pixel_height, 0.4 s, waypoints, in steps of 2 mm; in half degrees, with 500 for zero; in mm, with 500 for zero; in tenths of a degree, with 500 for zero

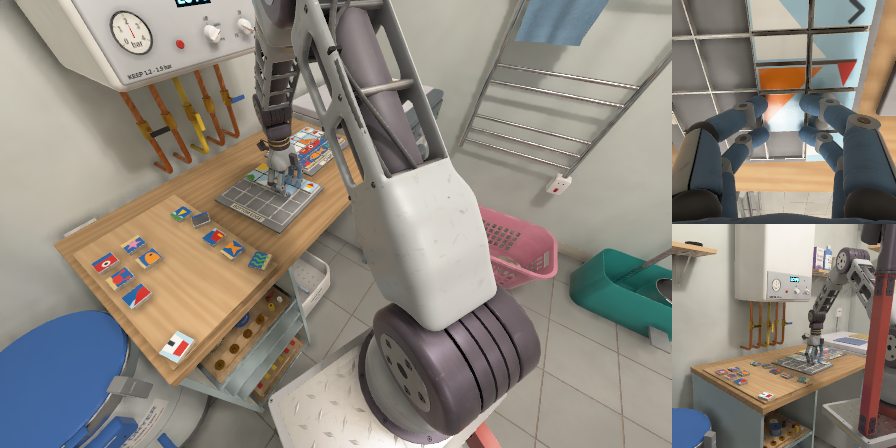R -155 511 612, 1 100 0, 52 0 85, 30, tips 18 -23 146, 18 23 146, -18 23 146, -18 -24 146. Base. Camera 1345, 0 75 66, 100 0 0

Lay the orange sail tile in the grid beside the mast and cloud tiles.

R287185420500500500512t500493500i500507500m500507500r500494500 B500500500
